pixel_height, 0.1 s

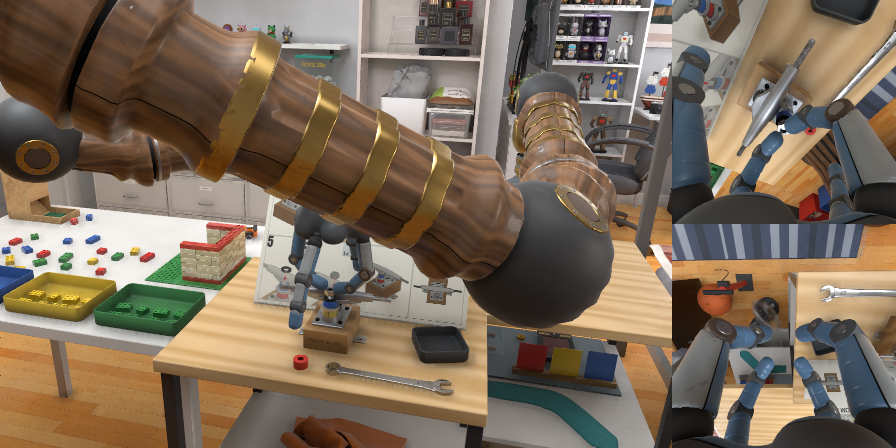R 285 382 781, 0 100 0, -51 0 86, 50, tips 0 -35 179, 35 0 178, 0 35 178, -35 0 178. L -2 442 895, 0 100 1, 90 0 -44, 10, tips 0 15 163, 121 0 175, 0 -15 163, -121 0 175. Base. Camera 543, 1 34 94, 100 -2 0

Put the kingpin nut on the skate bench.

R519290162500500500501t500500500i500500500m500500500r500500500 L327283114500504500490t500497498i500500500m500505497r500500500 B500500500
